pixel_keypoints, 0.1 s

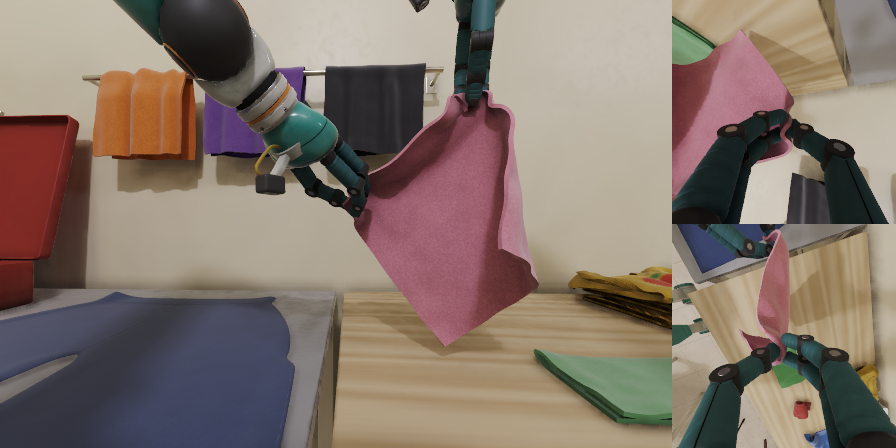R 162 -156 343, -2 99 16, 31 -14 94, 0, tips 0 -12 146, 12 5 148, -12 5 146. L 21 -30 390, 56 57 60, -76 6 65, 0, tips 0 8 146, 12 -5 147, -12 -5 148. Base. Head 6 0. Camera 959, 0 -100 0

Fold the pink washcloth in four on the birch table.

R651141489640303489636311491t500517492i500486493m500489495 L461342501506454500518452502t500482491i500512494m500515493
